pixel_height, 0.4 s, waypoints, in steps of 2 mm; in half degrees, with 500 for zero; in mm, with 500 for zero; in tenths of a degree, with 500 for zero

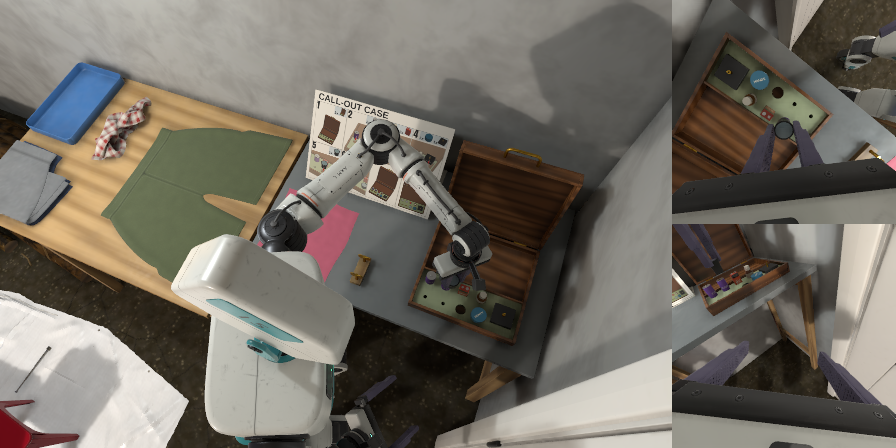R 68 1305 125, 63 56 53, 38 37 -85, 128. L 216 1185 421, -1 100 0, -93 0 -36, 34. Base. Camera 2114, -7 89 45, 100 8 0

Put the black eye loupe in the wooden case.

R401403405500500500500 L463302451499500499467 B500500500
